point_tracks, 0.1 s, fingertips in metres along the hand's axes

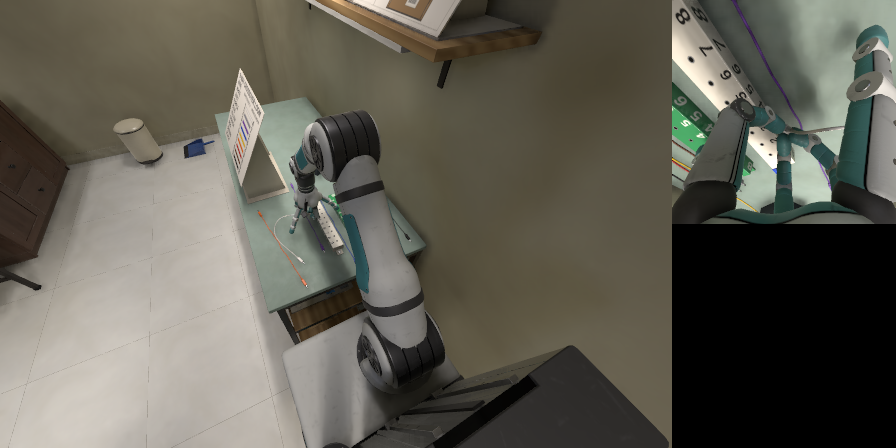R -101 -38 985, 3 61 79, -56 -65 51, 7, tips 0 -11 133, 105 -34 136, 7 10 133, -7 9 133, -103 -34 137. Base. Head -25 51. Camera 780, 0 -63 -78
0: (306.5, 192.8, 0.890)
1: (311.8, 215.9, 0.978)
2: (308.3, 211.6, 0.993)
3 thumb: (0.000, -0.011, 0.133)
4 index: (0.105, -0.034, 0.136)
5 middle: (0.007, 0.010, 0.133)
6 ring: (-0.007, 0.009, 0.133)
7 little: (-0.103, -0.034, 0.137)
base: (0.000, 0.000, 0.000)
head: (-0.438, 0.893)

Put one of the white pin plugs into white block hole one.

0: (305.1, 193.0, 0.886)
1: (313.3, 214.3, 0.979)
2: (310.3, 210.7, 0.991)
3 thumb: (0.000, -0.009, 0.131)
5 middle: (0.006, 0.008, 0.132)
6 ring: (-0.005, 0.008, 0.131)
7 little: (-0.105, -0.034, 0.136)
